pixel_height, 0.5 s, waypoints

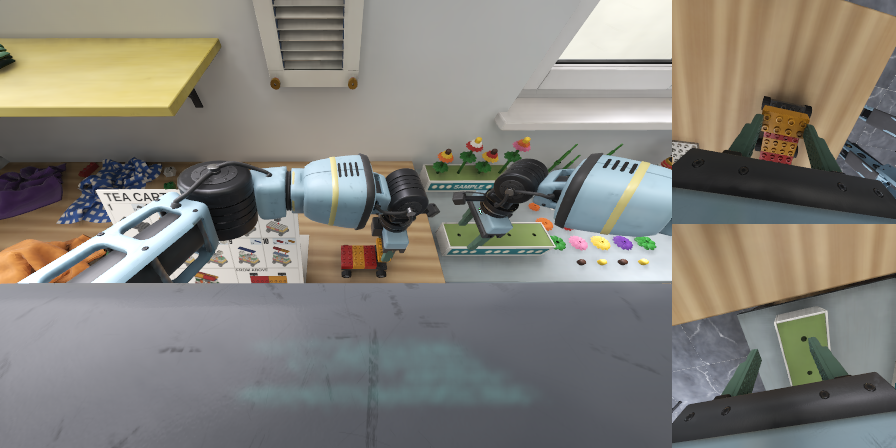R 369 539 318, -1 100 0, -1 0 100, 67. L 127 524 271, 0 100 0, 0 0 -100, 57. Base. Head 0 57. Camera 621, 0 84 55, 100 0 0

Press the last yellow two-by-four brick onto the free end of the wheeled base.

R467233082500500500500 L383246092500499499485 B500500500 E500499
